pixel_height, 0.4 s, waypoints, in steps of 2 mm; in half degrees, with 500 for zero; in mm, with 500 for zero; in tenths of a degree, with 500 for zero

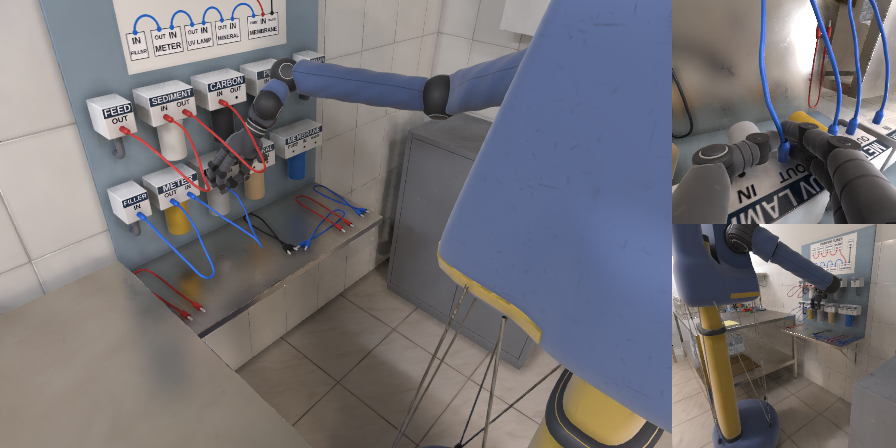R -294 660 1114, -50 84 -20, -58 -50 -65, 2, tips 0 -15 176, 15 4 177, -15 16 178. Base. Camera 1644, 3 57 82, 100 -4 0

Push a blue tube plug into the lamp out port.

R222184492500500500498t500514494i500490495m500488496 B500500500
